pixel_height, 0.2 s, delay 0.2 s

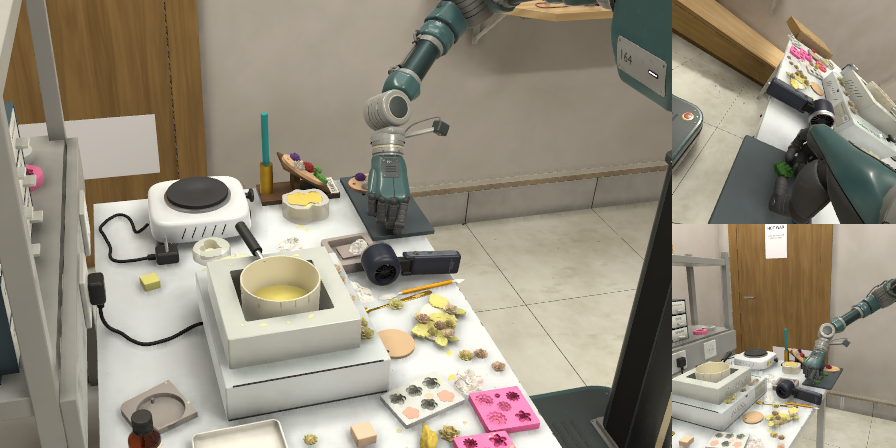R 132 826 1352, 0 100 -1, 4 -1 -100, 13, tips 17 27 106, 17 67 107, 6 43 74, -10 40 66, -21 39 59. Base. Camera 831, 1 52 86, 100 -2 0

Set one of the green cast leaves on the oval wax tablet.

R393227006500500500494t500504501i500494501m500500500r500500500l500500500 B500500500
